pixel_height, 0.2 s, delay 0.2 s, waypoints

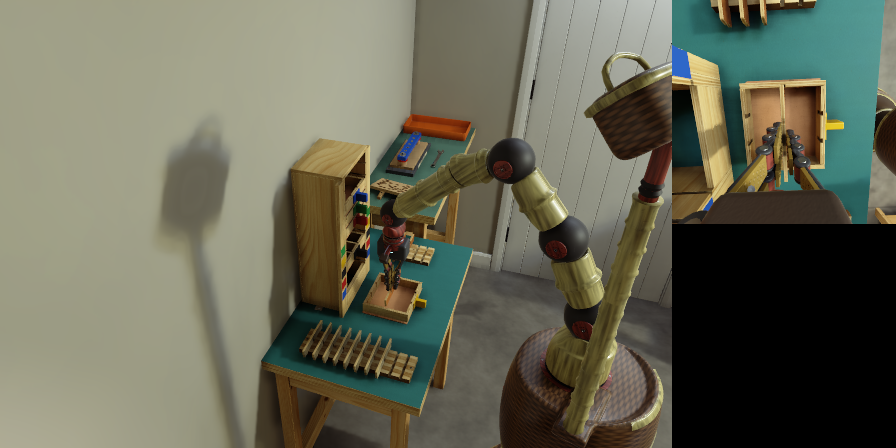R 149 1190 1393, 2 100 4, 93 0 -38, 5. Base. Camera 1268, -2 56 82, 100 3 0

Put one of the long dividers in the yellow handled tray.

R392282077500500500495 B500500500
